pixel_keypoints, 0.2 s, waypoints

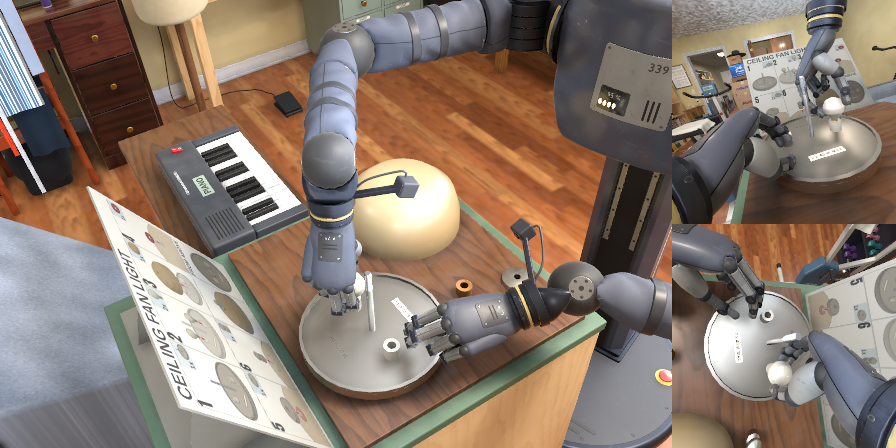R 22 91 913, 16 39 91, -14 92 -37, 36, tips 15 21 125, 24 72 126, 7 72 126, -10 41 66, -21 39 59. L 124 160 874, -58 46 67, 77 2 64, 19, tips 16 -30 124, 24 -64 125, 6 -64 125, -10 -40 66, -22 -39 59. Camera 778, -9 -73 -67

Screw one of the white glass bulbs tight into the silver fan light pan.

R489546507518572496507607506t500509498i499494499m499494498r500500498l500501498 L643625508597667514570674501t492519501i500500500m500500500r500500500l500500500
